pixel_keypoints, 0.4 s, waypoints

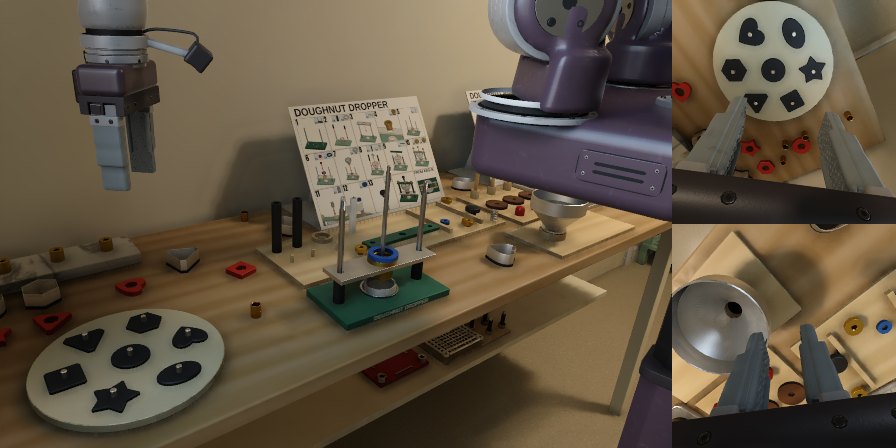R 431 -125 1126, -3 93 37, -100 0 -9, 28. L -242 -63 608, -4 92 38, -7 38 -92, 61. Base. Camera 480, 3 -92 -38

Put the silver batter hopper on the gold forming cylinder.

R711343515711425514690423517 L282262500278435500309406500 B500500500
